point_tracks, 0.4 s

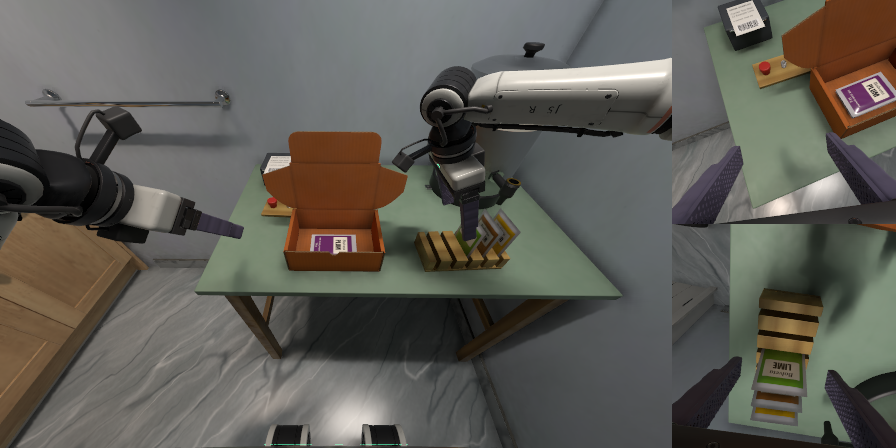R 266 -18 491, 41 62 66, -4 -72 70, 100. L -236 3 420, 15 19 97, 96 19 -18, 100. Base. Head 0 46. Camera 487, 0 -70 -72
0: (453.0, 172.3, 0.411)
1: (469.0, 235.3, 0.449)
2: (445.9, 197.2, 0.533)
10: (148.3, 208.8, 0.304)
11: (237.7, 231.0, 0.410)
12: (182.5, 218.8, 0.431)
base: (0.000, 0.000, 0.000)
head: (0.000, 0.801)

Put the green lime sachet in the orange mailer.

0: (456.9, 173.5, 0.415)
1: (481.0, 233.1, 0.448)
2: (455.7, 195.3, 0.532)
10: (148.3, 209.0, 0.304)
11: (237.7, 231.1, 0.410)
12: (182.5, 218.8, 0.431)
head: (0.000, 0.800)
